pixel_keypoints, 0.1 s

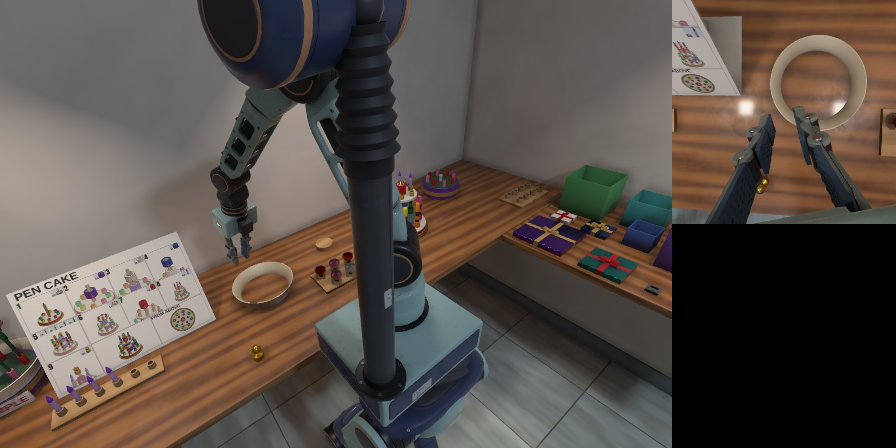R -276 88 948, -13 71 70, 65 -47 60, 26. Base. Camera 773, -11 -84 -53

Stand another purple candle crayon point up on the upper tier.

R380518475377570473390555476 B500500500
